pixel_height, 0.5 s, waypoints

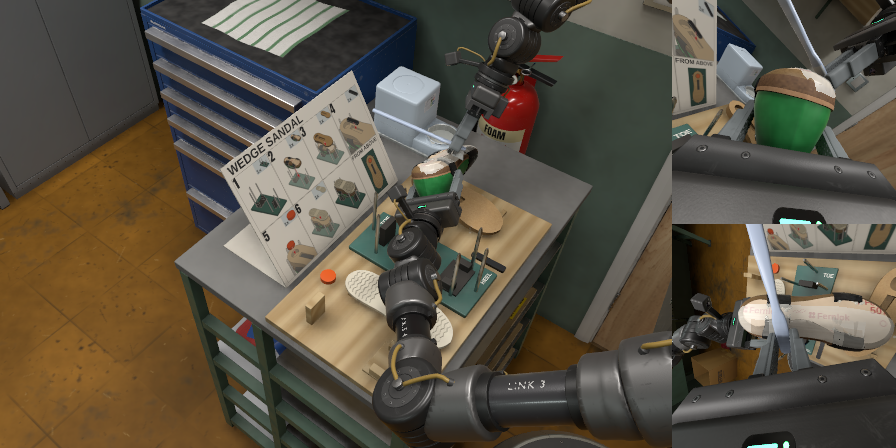R 228 786 915, -42 84 -34, 19 44 88, 17. L 196 854 881, 31 6 95, 85 -47 -25, 74. Base. Camera 1096, 0 74 67, 100 0 0

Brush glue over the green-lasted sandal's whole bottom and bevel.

R450147321495499503483 L437179244500500500491 B500500500
